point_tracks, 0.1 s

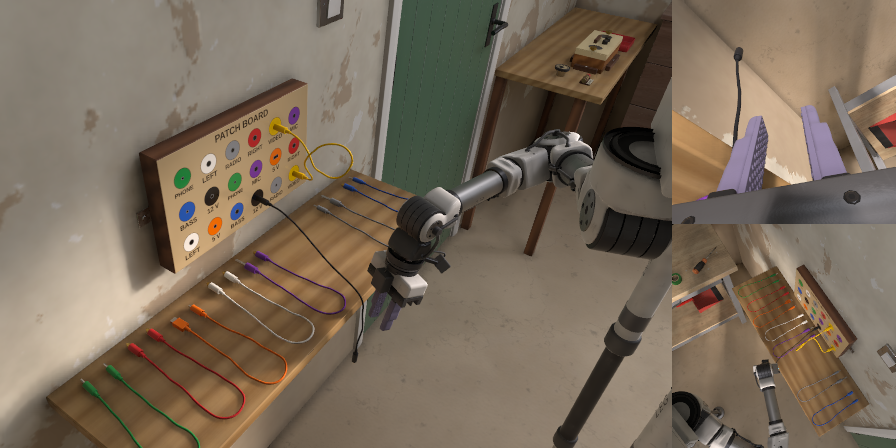R 86 180 1064, -27 84 47, 51 54 -67, 29. Base. Camera 1608, 5 -79 -61
0: (400.0, 266.2, 1.007)
1: (372.6, 308.3, 1.080)
2: (386.9, 324.8, 1.047)
base: (0.000, 0.000, 0.000)

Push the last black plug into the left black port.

0: (401.6, 278.3, 1.010)
1: (371.7, 316.0, 1.086)
2: (380.6, 334.4, 1.050)
